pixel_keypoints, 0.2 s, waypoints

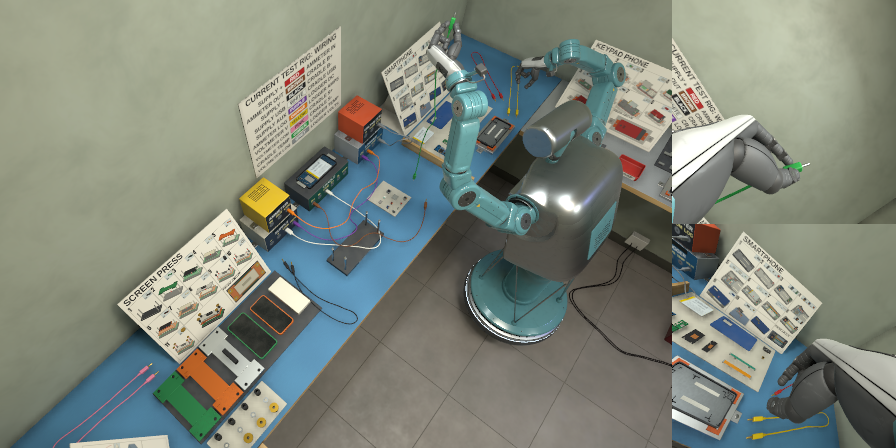R 742 -558 1822, -2 55 83, -67 -63 40, 11, tips 15 28 124, 15 65 125, 7 44 74. L 295 -509 1185, 32 -93 18, 94 29 -18, 1, tips 16 -35 124, 16 -56 125, 7 -45 62. Base. Camera 1474, -1 -53 -85

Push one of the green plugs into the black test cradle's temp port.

R696251500689293498680285501t500500500i500502500m500500500 L600265500614206501609205500t501493498i501508497m500500500 B500500500
